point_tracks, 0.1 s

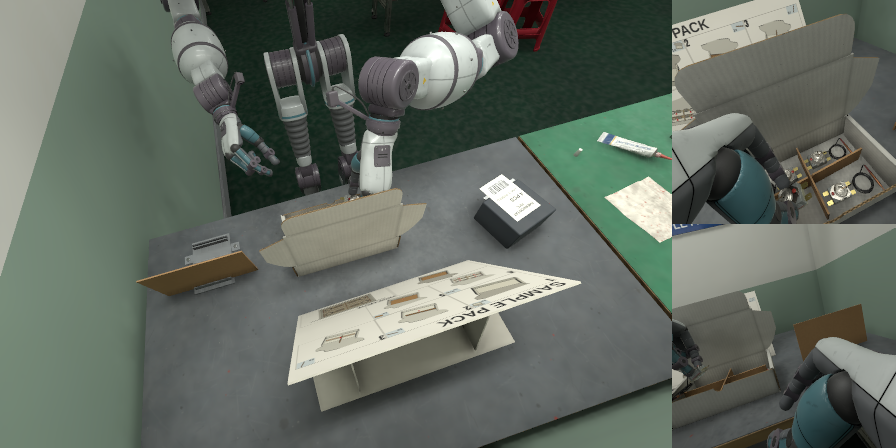R -183 -161 820, 76 54 35, -25 75 -62, 15, tips 22 34 154, 23 82 155, 9 55 92. L 46 -62 693, -25 38 89, -22 -92 33, 7, tips 22 -39 153, 23 -77 155, 9 -56 79. Base. Camera 1489, -8 -50 -86
0: (229.3, 136.0, 0.778)
1: (270.5, 160.4, 0.831)
2: (265.7, 168.2, 0.809)
3: (0.022, 0.034, 0.154)
4: (0.023, 0.082, 0.155)
5: (0.009, 0.055, 0.092)
10: (373.3, 168.3, 0.586)
11: (353.3, 191.2, 0.698)
12: (356.1, 201.5, 0.689)
13: (0.022, -0.039, 0.153)
14: (0.023, -0.077, 0.155)
15: (0.009, -0.056, 0.079)
base: (0.000, 0.000, 0.000)

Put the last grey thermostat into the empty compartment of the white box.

0: (229.3, 136.1, 0.778)
1: (270.5, 160.5, 0.831)
2: (265.6, 168.3, 0.809)
10: (374.2, 172.5, 0.605)
11: (352.9, 195.8, 0.714)
12: (355.2, 203.3, 0.707)
13: (0.022, -0.048, 0.150)
14: (0.025, -0.067, 0.152)
